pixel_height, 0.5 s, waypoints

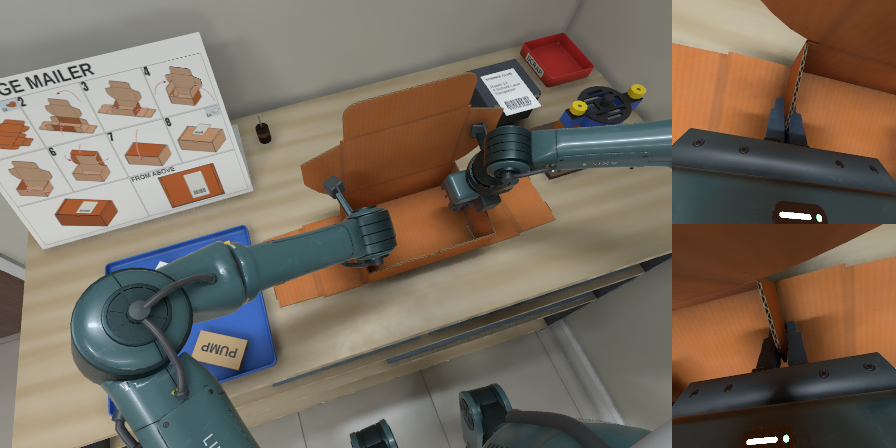R 210 661 390, -6 98 19, 96 0 30, 10. L -5 658 325, -14 89 43, 95 0 30, 2. Base. Camera 678, -4 88 47, 100 5 0

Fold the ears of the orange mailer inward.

R468185077497500499551 L348237008502500500498 B500500500
